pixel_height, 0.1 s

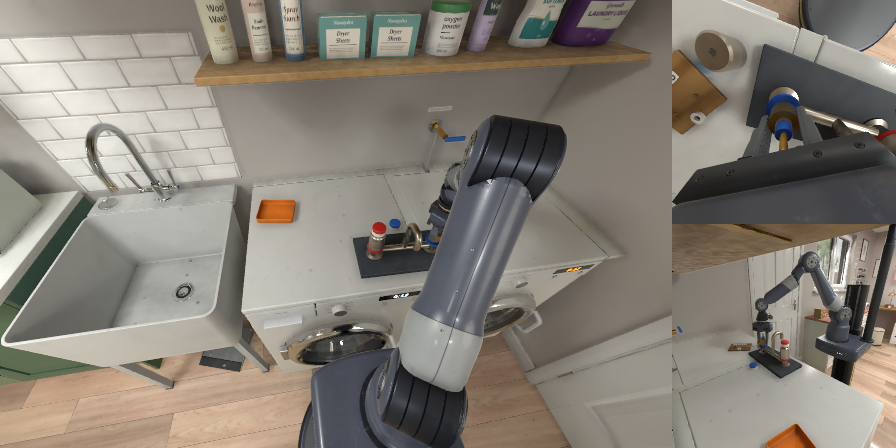R 324 628 518, 0 100 0, -73 0 -68, 37. Camera 722, 0 75 67, 100 0 0

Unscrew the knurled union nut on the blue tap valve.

R436233094500444500489
